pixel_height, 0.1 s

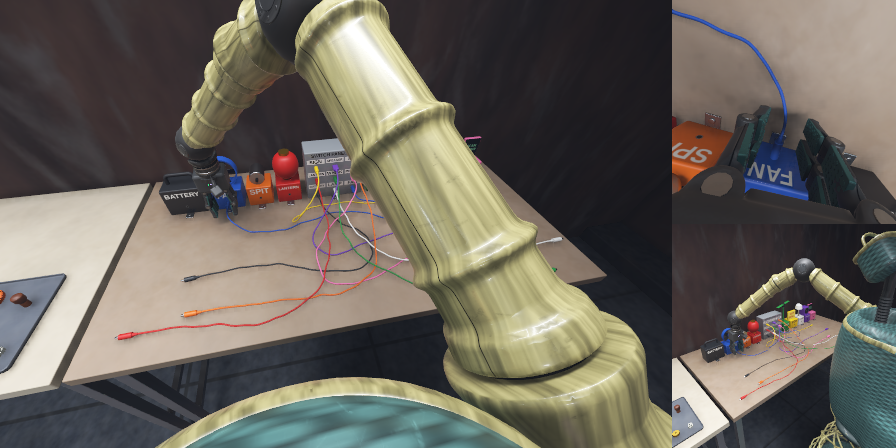R -343 541 626, -2 99 11, -98 0 -21, 46. Base. Head -13 44. Camera 589, 0 70 71, 100 0 0

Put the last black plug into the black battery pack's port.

R222206064499489500500 B500500500
